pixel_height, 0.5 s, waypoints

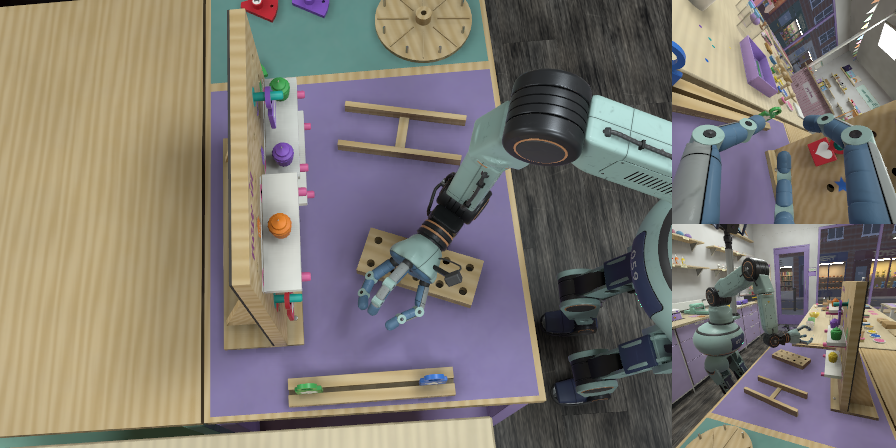R -3 1238 299, -62 11 -78, -72 -46 51, 50, tips 0 -33 147, 28 17 147, -28 17 146. Base. Camera 1368, -6 94 35, 100 6 0

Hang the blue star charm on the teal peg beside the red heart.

R428333095497429501499i500500500m500500500
